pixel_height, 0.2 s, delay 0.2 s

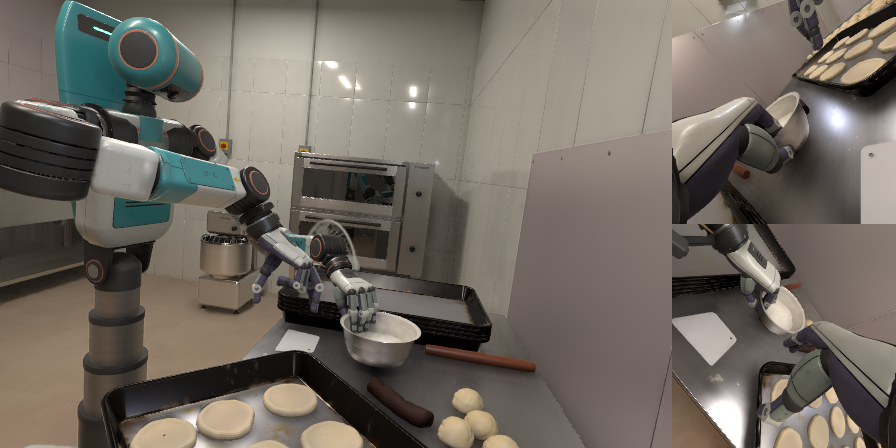R -71 258 750, -6 99 -9, 99 7 9, 93, tips 15 -7 122, 23 101 120, 6 102 123, -9 32 78, -18 32 71. L 69 342 854, 18 92 -34, -45 38 80, 0, tips 16 -42 121, 21 -58 122, 4 -52 122, -12 -53 120, -27 -64 107. Camera 399, 1 14 99, 100 -9 0

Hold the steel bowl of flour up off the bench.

R285299141500500500500t500500500i500500500m500500500r500500500l500500500 L355297123499502499501t502475487i500512496m500507496r501504498l500499500
